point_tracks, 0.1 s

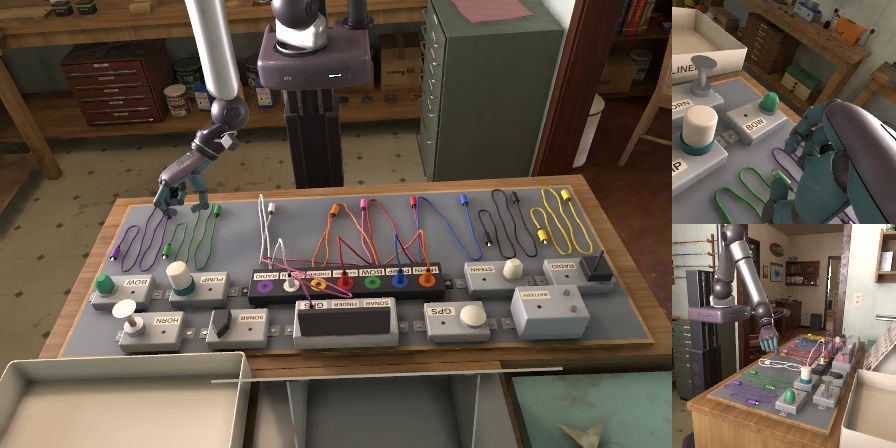R -320 -18 1050, -3 92 38, -90 14 -42, 15, tips 17 24 106, 18 66 107, 6 43 74, -10 40 66, -21 39 59. Base. Camera 1708, -6 -73 -68
0: (177.6, 159.0, 1.004)
1: (191.1, 213.5, 1.057)
2: (173.9, 215.7, 1.043)
3: (0.017, 0.024, 0.106)
4: (0.018, 0.066, 0.107)
5: (0.006, 0.043, 0.074)
6: (-0.010, 0.040, 0.066)
7: (-0.021, 0.039, 0.059)
base: (0.000, 0.000, 0.000)

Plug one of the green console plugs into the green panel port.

0: (162.7, 167.6, 1.049)
1: (176.9, 222.4, 1.082)
2: (162.4, 223.2, 1.079)
3: (0.017, 0.030, 0.105)
4: (0.018, 0.062, 0.106)
6: (-0.011, 0.040, 0.066)
